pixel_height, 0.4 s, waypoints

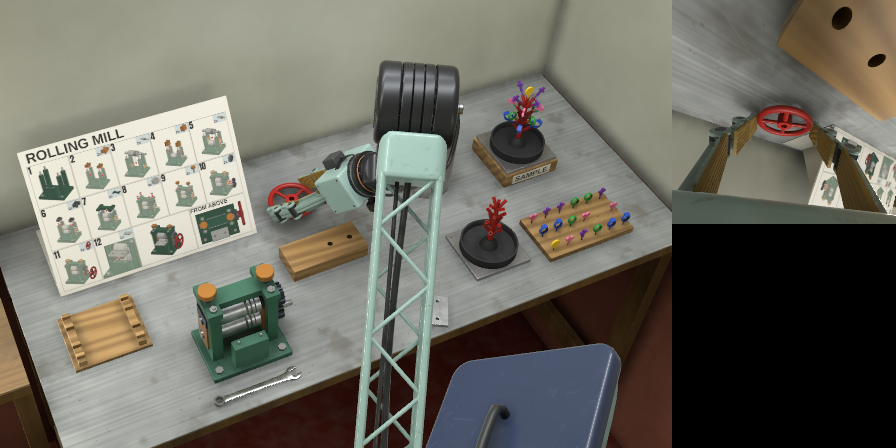R -24 1575 1497, -59 70 40, -56 0 -83, 102. Base. Camera 1611, 3 74 67, 100 -4 0

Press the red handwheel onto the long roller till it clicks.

R294184099494462486491 B500500500
